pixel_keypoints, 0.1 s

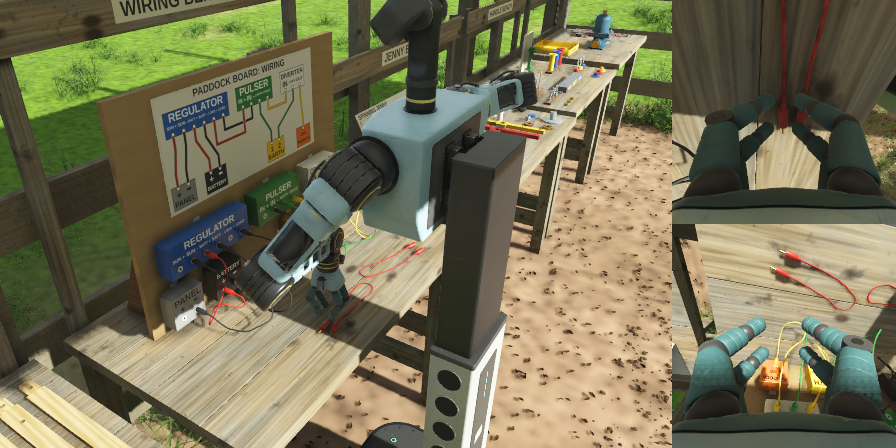R 201 -137 1766, -5 86 51, -41 45 -79, 36, tips 19 -26 131, 19 26 131, -19 26 131, -19 -26 131. L -20 226 1520, 1 87 49, 90 21 -39, 18, tips 19 17 131, 19 -17 131, -19 -19 131, -19 17 131. Base. Camera 992, -2 -87 -49

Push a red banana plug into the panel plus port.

R568379500566429498560437502t500500500i500500500m500500500r500500500 L491580507496637508487633506t500494498i500508497m500508497r500491497 B500500500
